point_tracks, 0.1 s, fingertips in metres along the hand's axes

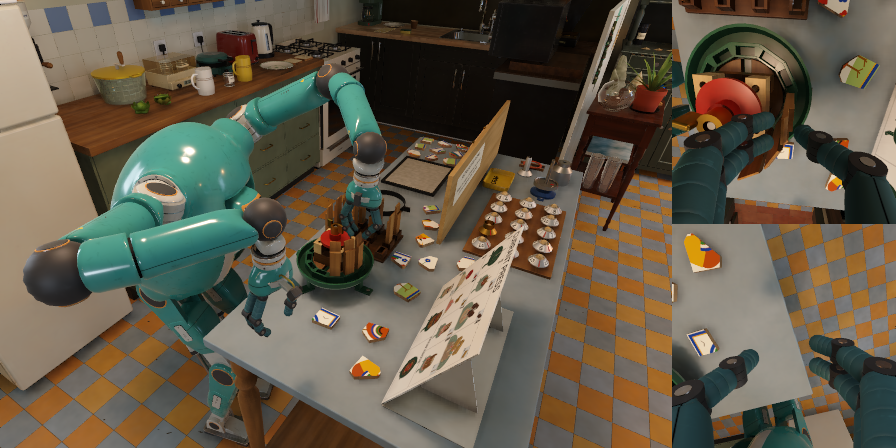R -119 186 820, -1 83 56, -71 39 -59, 45, tips 0 -32 145, 12 31 147, -12 31 147. L 60 19 1065, -7 80 59, 87 34 -36, 17, tips 0 18 145, 12 -17 147, -12 -17 147. Base. Camera 803, 1 -82 -57
0: (269.7, 270.8, 0.753)
1: (287.5, 308.5, 0.840)
2: (261.3, 325.9, 0.801)
3 thumb: (0.000, -0.032, 0.145)
4 index: (0.012, 0.031, 0.147)
5 middle: (-0.012, 0.031, 0.147)
10: (363.4, 190.6, 0.994)
11: (364.8, 232.9, 1.058)
12: (351.9, 227.9, 1.071)
13 thumb: (0.000, 0.018, 0.145)
14 index: (0.012, -0.017, 0.147)
15 middle: (-0.012, -0.017, 0.147)
base: (0.000, 0.000, 0.000)

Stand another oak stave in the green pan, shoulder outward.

0: (269.6, 270.8, 0.753)
1: (287.3, 308.5, 0.839)
2: (261.3, 325.9, 0.801)
3 thumb: (0.000, -0.031, 0.145)
10: (365.7, 176.7, 0.981)
11: (367.2, 220.5, 1.045)
12: (353.7, 215.4, 1.059)
13 thumb: (0.000, 0.019, 0.145)
14 index: (0.012, -0.018, 0.147)
15 middle: (-0.012, -0.018, 0.147)
